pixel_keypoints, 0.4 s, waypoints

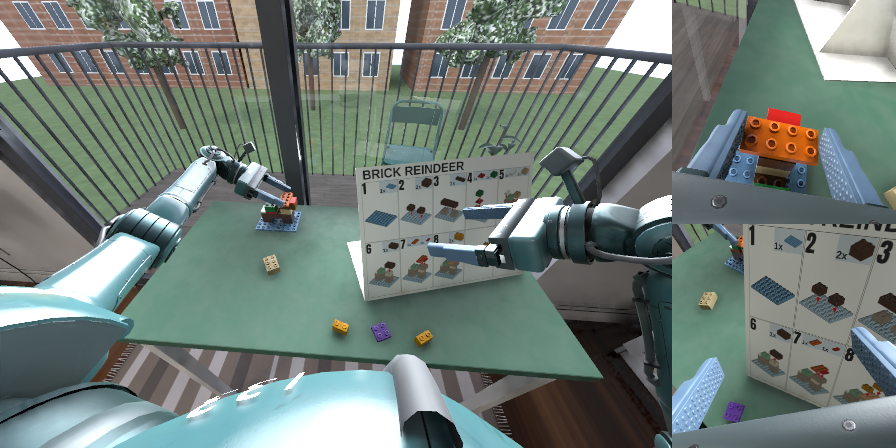R 199 10 373, -54 0 84, 73 -49 47, 110. L -157 -84 664, 87 42 27, -9 66 -74, 63. Base. Camera 483, 0 -75 -67

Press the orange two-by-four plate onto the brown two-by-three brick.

R715511500 L409430508444471514451450504 B500500500
